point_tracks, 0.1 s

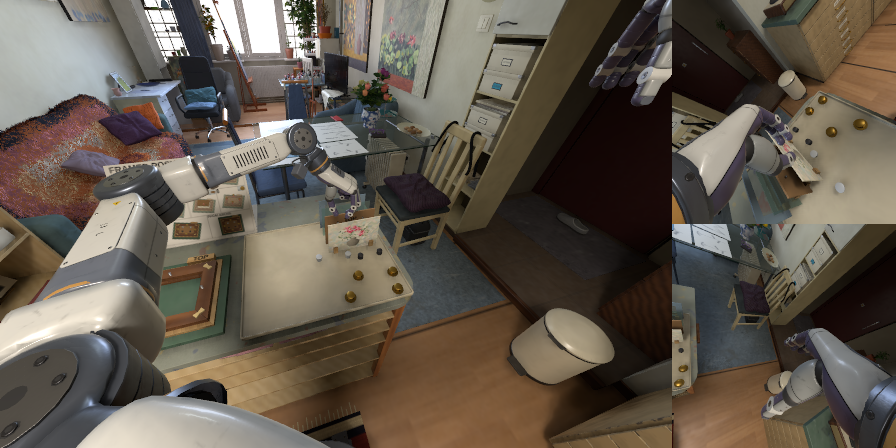R 373 -181 292, 0 75 66, 42 -60 68, 96, tips 15 -12 123, 21 106 124, 4 106 125, -13 107 122, -28 104 102. L 17 -33 628, 0 75 66, -100 -5 5, 17, tips 15 -31 124, 24 -63 125, 6 -63 125, -10 -40 66, -22 -39 59. Base. Head 25 41. Camera 599, 0 -75 -66
0: (727.3, -62.5, 0.213)
1: (644.1, 92.9, 0.253)
2: (603.3, 77.1, 0.332)
3: (0.015, -0.012, 0.123)
4: (0.021, 0.106, 0.124)
5: (0.004, 0.106, 0.125)
6: (-0.013, 0.107, 0.122)
7: (-0.028, 0.104, 0.102)
10: (341.8, 172.8, 0.549)
11: (334.3, 211.1, 0.629)
12: (347.6, 211.7, 0.627)
13: (0.015, -0.031, 0.124)
14: (0.024, -0.063, 0.125)
15: (0.006, -0.063, 0.125)
16: (-0.010, -0.040, 0.066)
17: (-0.022, -0.039, 0.059)
base: (0.000, 0.000, 0.000)
head: (0.433, 0.720)

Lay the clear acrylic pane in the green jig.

0: (727.1, -62.6, 0.213)
1: (644.0, 92.9, 0.253)
2: (603.2, 77.1, 0.332)
10: (345.6, 162.1, 0.564)
11: (338.2, 202.4, 0.638)
12: (350.3, 199.9, 0.647)
16: (-0.010, -0.040, 0.065)
17: (-0.021, -0.040, 0.059)
